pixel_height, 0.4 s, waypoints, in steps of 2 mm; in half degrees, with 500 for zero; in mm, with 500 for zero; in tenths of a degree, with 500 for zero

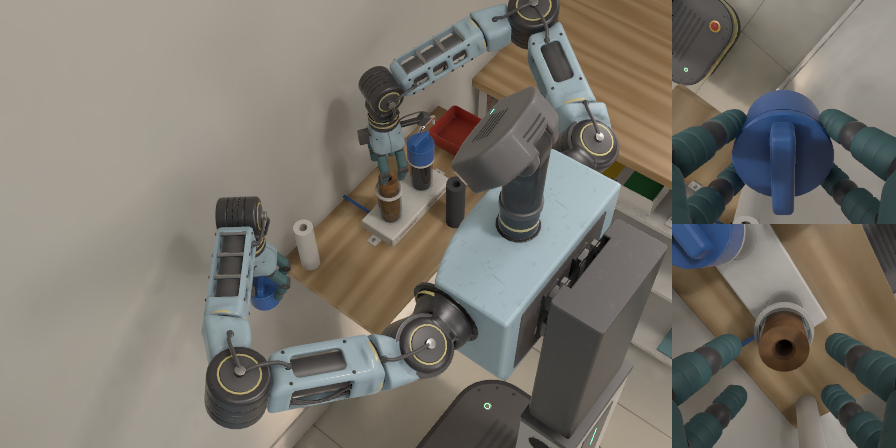R -29 1381 1109, 0 100 0, 27 0 -96, 49, tips 19 -33 131, 19 33 131, -19 33 131, -19 -33 131. L -267 1342 811, 0 100 0, -100 0 0, 41, tips 19 28 131, 19 -30 131, -19 -29 131, -19 28 131. Base. Camera 2407, -8 82 57, 100 10 0

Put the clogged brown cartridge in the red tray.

R386171503500500500490t500505500i500495500m500495500r500505500 L261286533500500500485t499486496i502523493m502523493r502477493 B500500500
